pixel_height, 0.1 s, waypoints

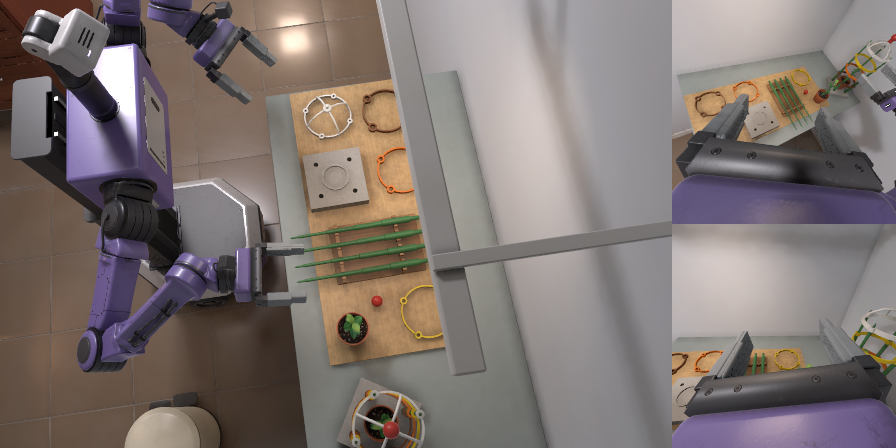R -93 1074 236, 99 11 5, 8 -23 -97, 94. L -179 996 622, 72 55 -41, -43 -10 -90, 94. Base. Camera 1477, -2 95 30, 100 2 0

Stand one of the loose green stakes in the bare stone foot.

R299274384500500500500 L258083461500499500500 B500500501
